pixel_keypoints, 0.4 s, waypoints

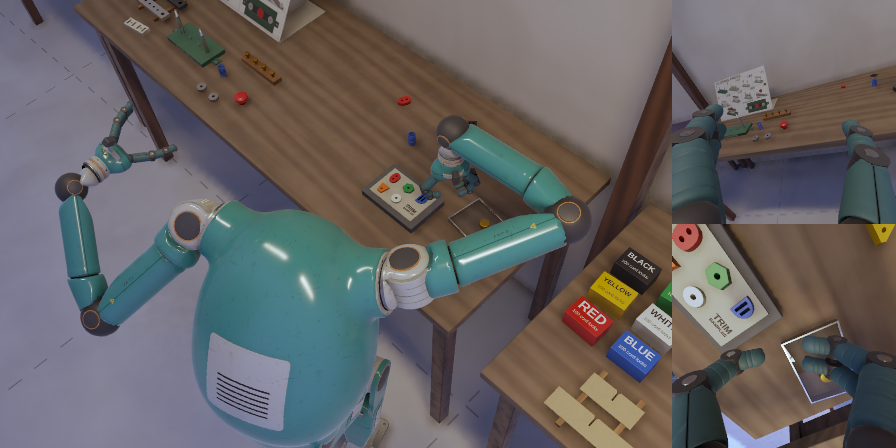R 270 -71 1676, 9 52 85, 97 -23 3, 36, tips 0 -28 130, 12 26 131, -12 26 131. L -453 -230 1697, 64 -63 44, 74 67 -11, 126, tips 0 75 145, 12 -74 147, -12 -74 147. Base. Camera 1445, -10 -56 -82

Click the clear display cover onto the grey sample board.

R652448486634493488660483488t500499500i500500500m500500500 L275401500335387500293329500 B500500500
